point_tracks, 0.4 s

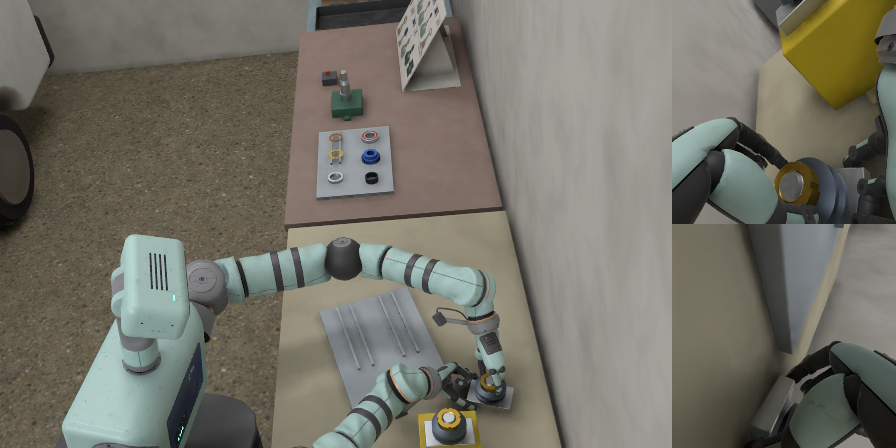R 289 352 1629, 83 52 18, 27 -66 70, 38, tips 13 5 104, 13 74 106, 6 38 53. L 314 319 1585, 11 74 66, -36 -59 73, 27, tips 14 -13 105, 11 -67 105, 5 -38 53. Base. Camera 1383, -12 -74 -66
0: (426.9, 363.0, 1.608)
1: (471.4, 402.7, 1.609)
2: (475.5, 380.2, 1.649)
3: (0.013, 0.005, 0.104)
4: (0.013, 0.074, 0.106)
5: (0.006, 0.038, 0.053)
10: (490.3, 341.7, 1.507)
11: (483.7, 371.5, 1.602)
12: (495.2, 388.3, 1.569)
13: (0.014, -0.013, 0.105)
14: (0.011, -0.067, 0.105)
15: (0.005, -0.038, 0.053)
base: (0.000, 0.000, 0.000)

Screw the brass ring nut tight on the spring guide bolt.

0: (425.9, 361.9, 1.605)
1: (470.0, 405.2, 1.600)
2: (475.3, 375.7, 1.653)
3: (0.013, -0.008, 0.104)
4: (0.013, 0.084, 0.105)
5: (0.006, 0.036, 0.061)
10: (490.7, 333.1, 1.491)
11: (481.5, 360.9, 1.593)
12: (498.1, 383.4, 1.547)
13: (0.013, -0.001, 0.104)
14: (0.012, -0.078, 0.105)
15: (0.005, -0.036, 0.061)
